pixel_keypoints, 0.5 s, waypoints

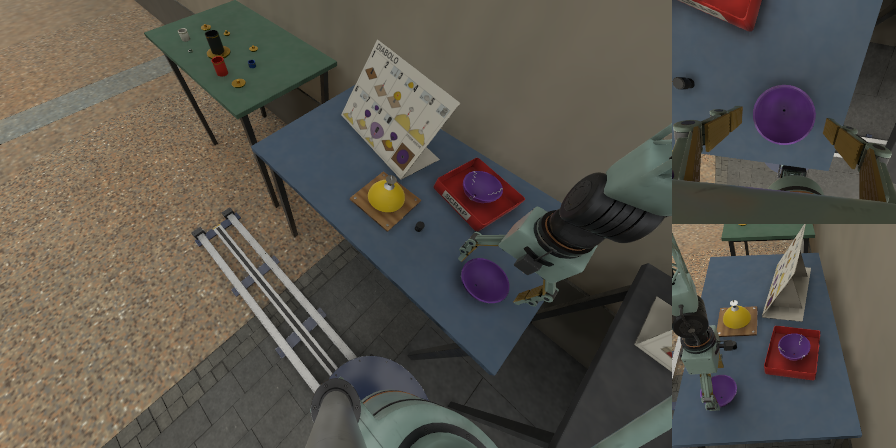R 415 140 686, 0 49 87, 70 62 -35, 152. Camera 758, 0 -48 -87

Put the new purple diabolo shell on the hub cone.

R671560550
